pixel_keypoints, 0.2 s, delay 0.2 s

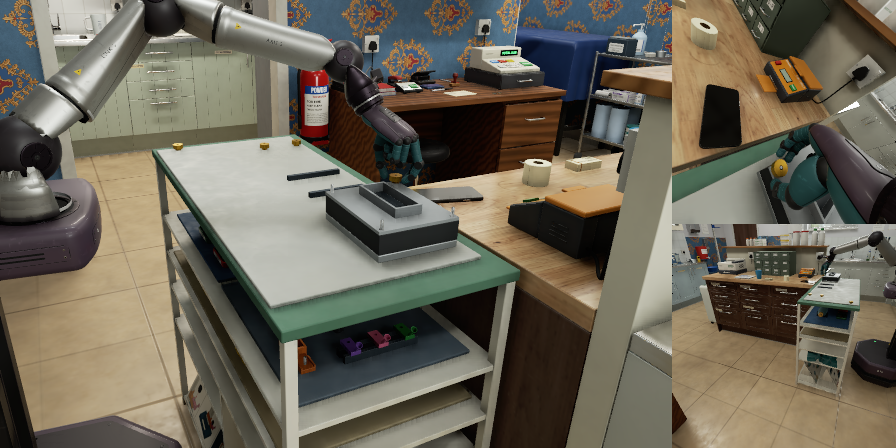R 117 -98 1120, -2 91 40, 89 20 -40, 31, tips 14 24 124, 24 69 125, 6 71 125, -10 41 60, -22 40 54. Base. Camera 1294, 2 -92 -40

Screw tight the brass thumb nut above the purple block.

R561334502545427481570422520t501500501i499500501m500500499r500499504l500499504 B500500500
